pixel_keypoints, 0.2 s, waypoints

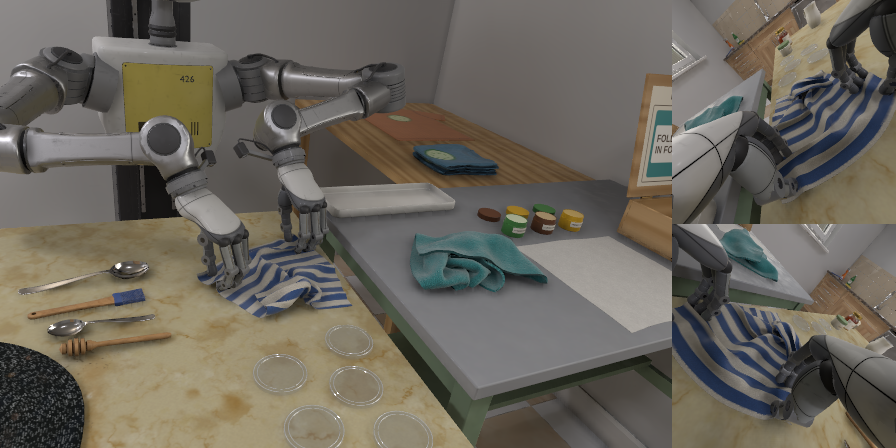R -192 83 851, -12 89 44, 84 32 -43, 26, tips 15 29 134, 25 70 136, 6 72 135, -11 73 131. L -80 33 986, -13 89 43, -65 -41 65, 29, tips 15 -27 134, 25 -72 135, 6 -72 135, -11 -70 132. Base. Camera 1245, 13 -89 -44

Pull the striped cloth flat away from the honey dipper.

R390479499380568497397580501t501504500i500494500m500495500r500495500 L465442499453520497466534502t501496500i500505500m500505500r500506500
